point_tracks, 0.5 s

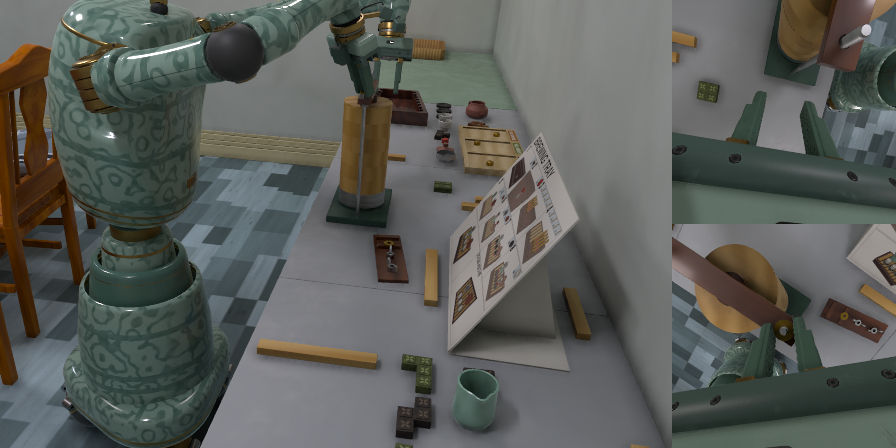R 60 -286 1277, 26 74 62, 60 38 -71, 21. L 123 -335 1497, -10 99 7, -99 -11 10, 38. Base. Camera 618, 4 -90 -44
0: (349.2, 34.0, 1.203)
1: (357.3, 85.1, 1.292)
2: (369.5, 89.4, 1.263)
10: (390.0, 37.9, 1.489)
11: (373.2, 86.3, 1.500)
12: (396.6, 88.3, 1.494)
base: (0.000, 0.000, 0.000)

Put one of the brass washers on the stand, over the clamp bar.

0: (349.1, 37.0, 1.206)
1: (360.2, 88.8, 1.287)
2: (366.2, 91.0, 1.273)
10: (390.0, 37.9, 1.488)
11: (373.1, 86.3, 1.500)
12: (396.7, 88.3, 1.494)
